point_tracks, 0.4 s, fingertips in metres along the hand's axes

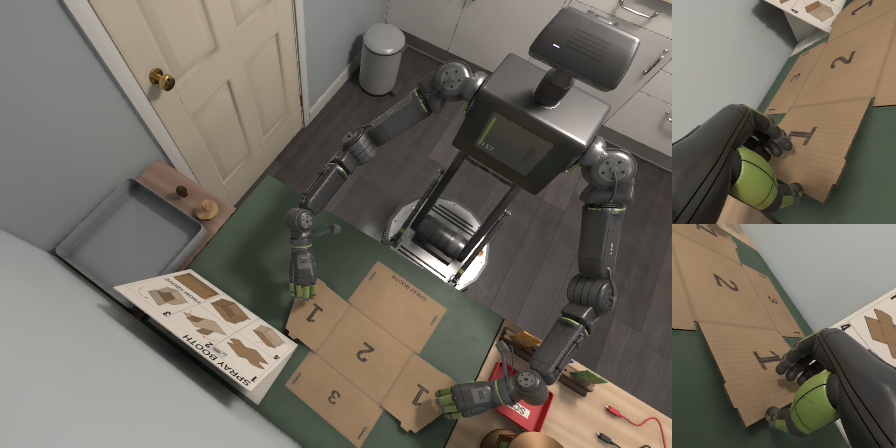R -83 196 1147, -5 67 74, 14 74 -66, 38, tips 12 18 125, 21 70 125, 4 71 126, -12 71 122, -27 74 109. L 304 470 1037, -33 48 81, 93 2 37, 38, tips 12 -18 125, 21 -71 126, 4 -71 126, -12 -71 122, -27 -74 109. Base. Camera 1177, 3 -40 -91
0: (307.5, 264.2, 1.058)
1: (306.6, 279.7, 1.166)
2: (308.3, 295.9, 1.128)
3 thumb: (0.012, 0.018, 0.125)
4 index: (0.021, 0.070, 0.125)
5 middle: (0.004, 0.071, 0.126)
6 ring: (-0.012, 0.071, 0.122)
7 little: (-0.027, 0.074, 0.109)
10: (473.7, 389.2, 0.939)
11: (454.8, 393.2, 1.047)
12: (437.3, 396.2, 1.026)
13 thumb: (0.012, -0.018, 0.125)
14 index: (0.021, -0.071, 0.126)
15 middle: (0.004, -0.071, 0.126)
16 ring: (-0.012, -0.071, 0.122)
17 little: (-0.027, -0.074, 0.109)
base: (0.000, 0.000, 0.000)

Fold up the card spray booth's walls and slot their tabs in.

0: (315.4, 262.9, 0.992)
1: (313.4, 281.9, 1.094)
2: (316.3, 293.7, 1.068)
3 thumb: (0.019, 0.027, 0.124)
4 index: (0.021, 0.071, 0.125)
7 little: (-0.027, 0.073, 0.109)
10: (473.2, 380.1, 0.886)
11: (451.2, 386.7, 0.989)
12: (438.1, 387.0, 0.977)
13 thumb: (0.019, -0.028, 0.124)
16 ring: (-0.012, -0.072, 0.122)
17 little: (-0.027, -0.073, 0.109)
